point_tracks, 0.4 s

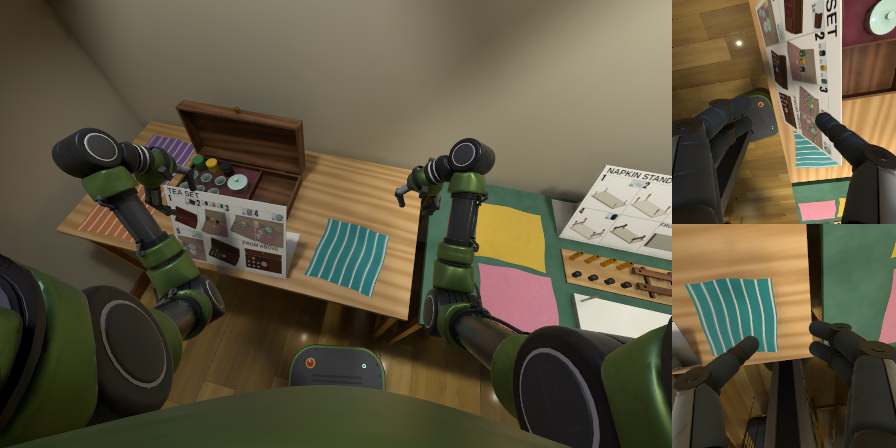R 232 -52 793, 0 50 87, 95 26 -15, 50, tips 0 -34 145, 12 33 146, -12 33 146. L -408 -69 703, 0 49 87, 49 -76 43, 63, tips 0 41 146, 12 -39 147, -12 -39 147. Base. Head 3 60. Camera 963, 0 -49 -87
0: (424.8, 179.6, 0.689)
1: (401.5, 202.4, 0.798)
2: (424.9, 208.4, 0.788)
3: (0.000, -0.034, 0.145)
4: (0.012, 0.033, 0.146)
5: (-0.012, 0.033, 0.146)
10: (152.8, 165.7, 0.598)
11: (191.1, 185.7, 0.721)
12: (167.8, 208.3, 0.685)
13: (0.000, 0.041, 0.146)
14: (0.012, -0.039, 0.147)
15: (-0.012, -0.039, 0.147)
base: (0.000, 0.000, 0.000)
head: (0.051, 1.051)

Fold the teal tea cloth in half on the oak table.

0: (409.3, 181.7, 0.723)
1: (388.9, 203.3, 0.832)
2: (411.3, 209.1, 0.821)
3: (0.000, -0.034, 0.146)
4: (0.012, 0.032, 0.146)
5: (-0.012, 0.032, 0.146)
10: (185.9, 180.0, 0.594)
11: (222.3, 197.9, 0.712)
12: (199.3, 216.4, 0.690)
13: (0.000, 0.037, 0.145)
14: (0.012, -0.036, 0.146)
15: (-0.012, -0.036, 0.146)
head: (0.052, 1.050)
